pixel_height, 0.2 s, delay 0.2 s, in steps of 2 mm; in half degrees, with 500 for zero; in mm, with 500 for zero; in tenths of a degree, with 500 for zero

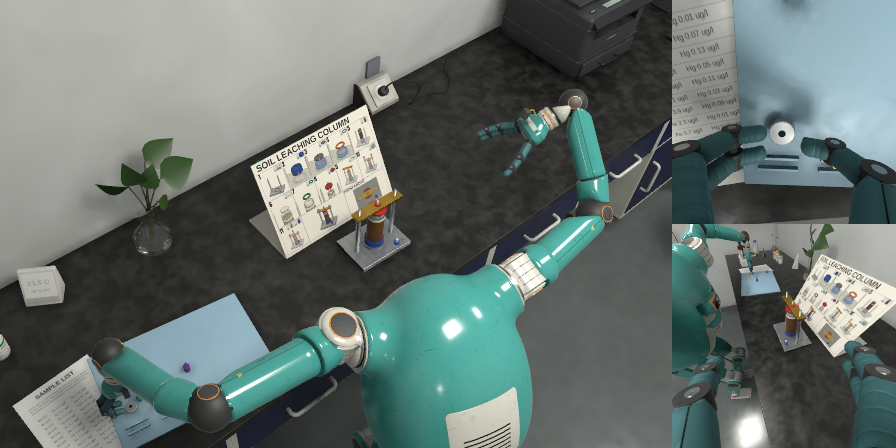R 458 1322 1393, -80 55 -25, -32 -4 95, 126, tips 0 -75 146, 12 74 147, -12 74 147. L -463 1612 795, 1 100 -1, 86 -1 51, 32, tips 0 25 129, 12 -24 130, -12 -25 130. Base. Camera 2467, 2 76 65, 100 -2 0

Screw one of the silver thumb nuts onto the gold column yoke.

R495152573 L132407416501500499499t500500500i500500501m500501501 B500500500
